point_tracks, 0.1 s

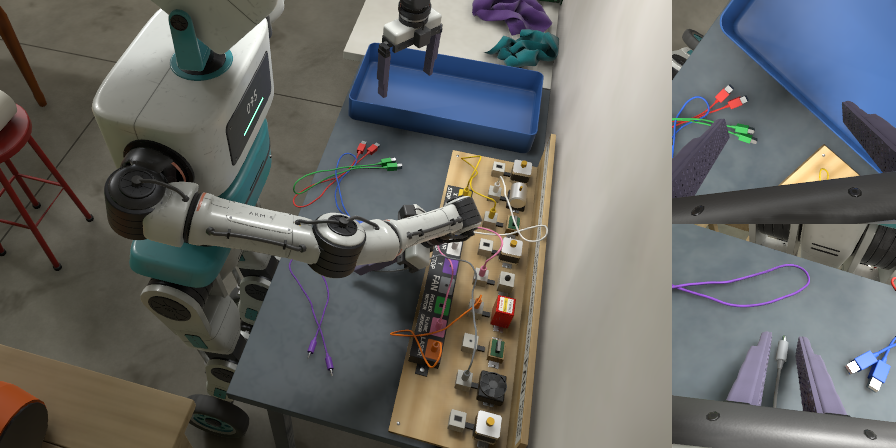R 55 81 1300, -71 38 59, 8 -80 60, 28. L 166 -343 1442, 0 60 80, 82 -46 35, 128. Base. Camera 1124, 1 -60 -80
0: (404.2, 240.7, 1.229)
1: (360.0, 270.4, 1.286)
2: (361.2, 251.6, 1.314)
10: (410.1, 36.1, 1.345)
11: (428.6, 67.2, 1.467)
12: (380.1, 90.6, 1.416)
base: (0.000, 0.000, 0.000)

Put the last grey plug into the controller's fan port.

0: (403.4, 245.9, 1.241)
1: (359.7, 272.5, 1.301)
2: (360.9, 257.7, 1.324)
10: (410.2, 36.1, 1.345)
11: (428.8, 67.2, 1.467)
12: (380.3, 90.7, 1.416)
